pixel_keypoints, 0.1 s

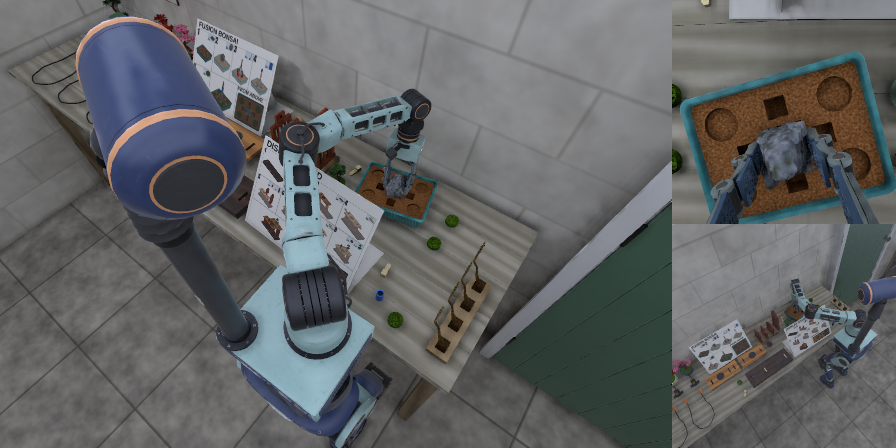R 195 -126 1226, -5 68 73, -91 -33 24, 54. Base. Camera 1026, -1 -57 -82

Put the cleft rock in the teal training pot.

R566395500573446498546434502
